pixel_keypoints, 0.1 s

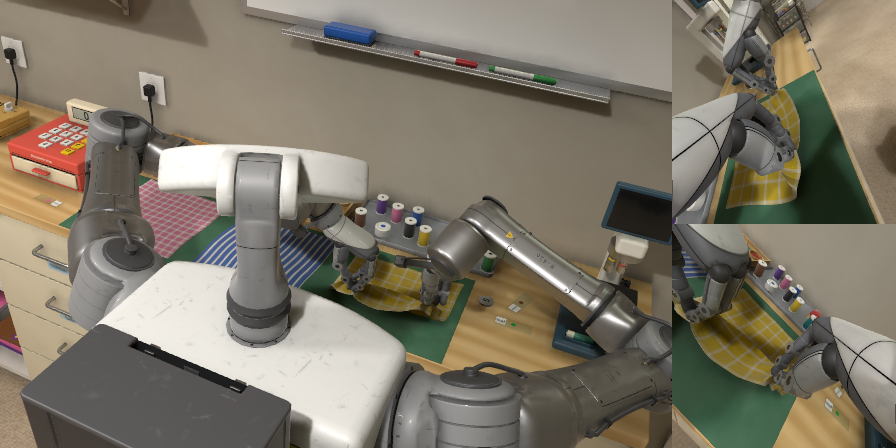R 182 146 1211, -7 81 58, 16 -56 81, 0, tips 18 47 133, 26 55 136, 3 51 135, -12 51 131. L 33 121 1247, -7 82 56, -99 -14 9, 0, tips 18 -48 132, 24 -57 133, 8 -54 136, -11 -51 132. Base. Camera 851, 7 -82 -56

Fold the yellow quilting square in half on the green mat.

R601538500t503528485i494479490m502491495r500501500 L521516500511587500520589501t503475487i498511495m497513493r500500500 B500500500
